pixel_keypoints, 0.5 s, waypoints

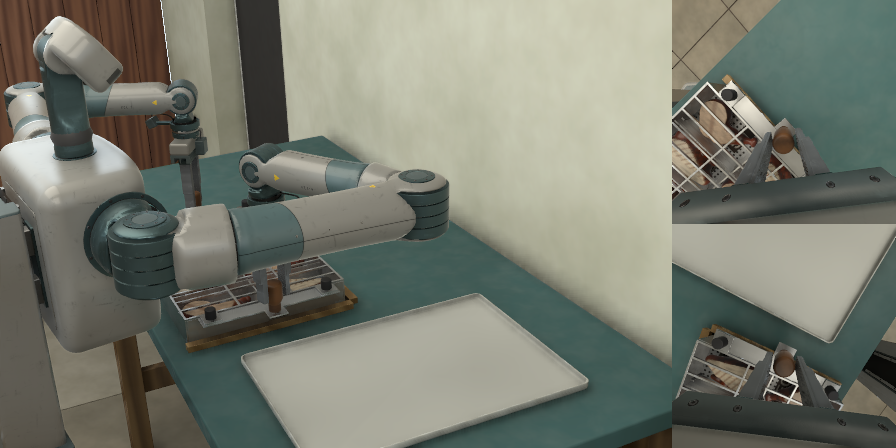R -120 131 1782, 4 91 40, -74 30 -60, 42. L -344 -56 2235, 5 92 40, 14 -40 91, 42. Base. Camera 929, -5 -91 -40

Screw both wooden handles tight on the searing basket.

R433515500447595494427603506 L353395500363460496352469504 B500501500
